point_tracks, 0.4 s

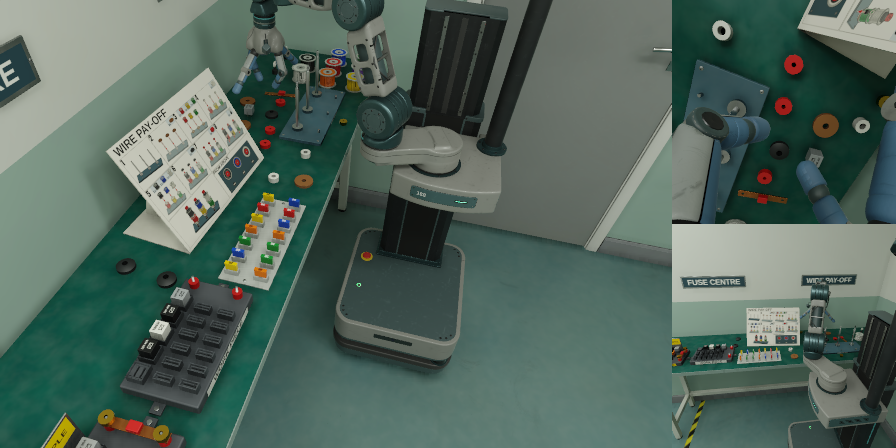R -203 -428 1386, -6 71 70, -80 -45 40, 42, tips 0 -31 157, 124 0 138, 0 30 157, -124 0 138. Base. Camera 869, 5 -71 -70
0: (264.4, 38.3, 1.302)
1: (274.2, 81.9, 1.373)
2: (258.7, 75.0, 1.398)
3: (0.000, -0.031, 0.157)
4: (0.124, 0.000, 0.138)
5: (0.000, 0.030, 0.157)
6: (-0.124, 0.000, 0.138)
base: (0.000, 0.000, 0.000)

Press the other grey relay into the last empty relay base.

0: (252.6, 45.4, 1.407)
1: (260.8, 86.2, 1.475)
2: (249.7, 78.3, 1.507)
3: (0.000, -0.031, 0.158)
6: (-0.123, 0.000, 0.138)
